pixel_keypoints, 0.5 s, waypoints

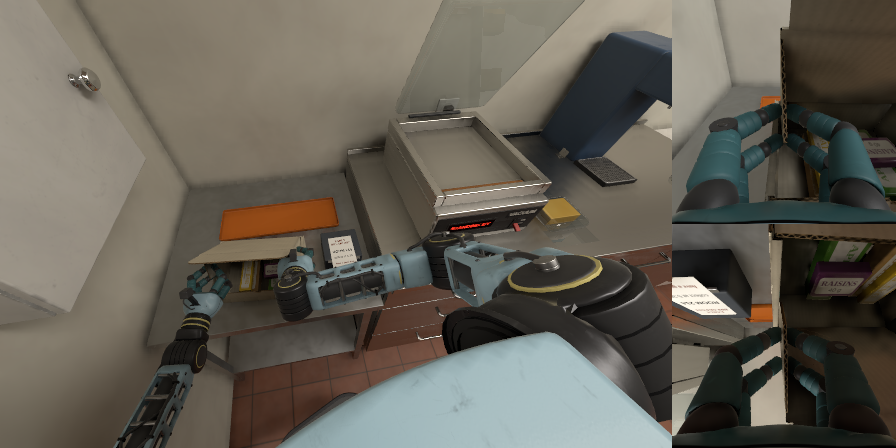R -108 88 696, -13 -23 96, -99 12 -10, 0, tips 19 -7 128, 19 5 127, -19 5 128, -19 -7 128. L -337 129 699, -6 -71 70, 100 -7 1, 1, tips 19 8 126, 19 -9 128, -19 -8 126, -19 9 127. Base. Head -31 50. Camera 753, 0 -64 -77

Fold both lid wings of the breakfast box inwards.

R459574499466545499455547498t499521488i500469475m500470476r500534472 L364630501388568502368569501t499518505i500484503m500481505r500516504 B500500500 E501500
